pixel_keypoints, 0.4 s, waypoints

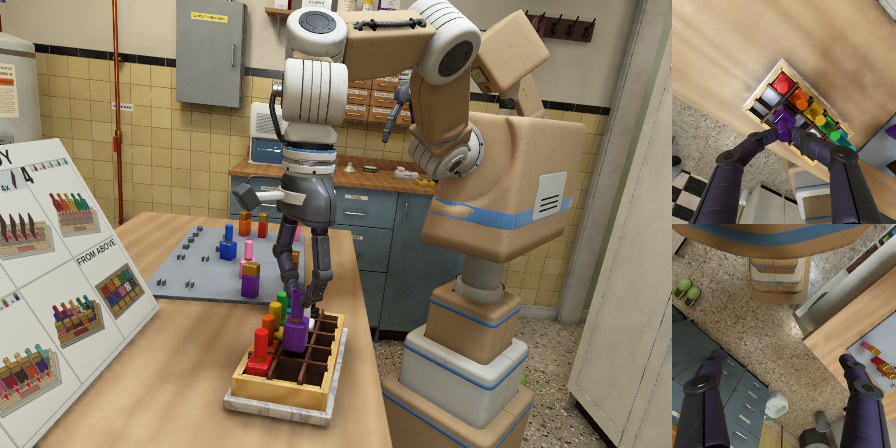R 181 -237 1203, -10 96 27, -68 13 -72, 126, tips 0 -74 146, 0 74 147. L -44 84 535, -9 96 27, -61 -26 75, 10, tips 0 14 146, 0 -12 146. Base. Camera 1223, 10 -96 -27

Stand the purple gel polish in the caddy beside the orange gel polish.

R570303499579371499548370499 L469471506457608498467617512t500485493i500523488 B500500500
